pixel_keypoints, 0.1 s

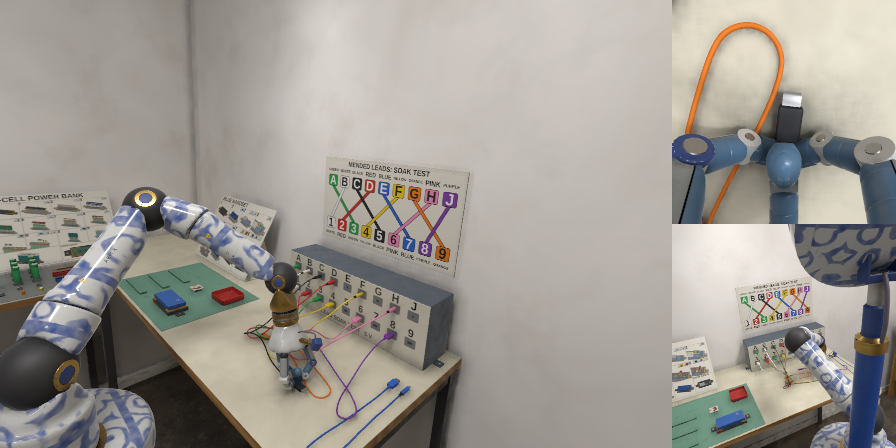R -99 372 815, 10 99 9, -93 13 -35, 8, tips 0 -8 132, 6 6 132, 17 -10 105. Base. Camera 561, 6 -97 -24

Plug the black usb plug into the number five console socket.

R451664500461736498452740502t500506497i495494495m501500496 B500500500
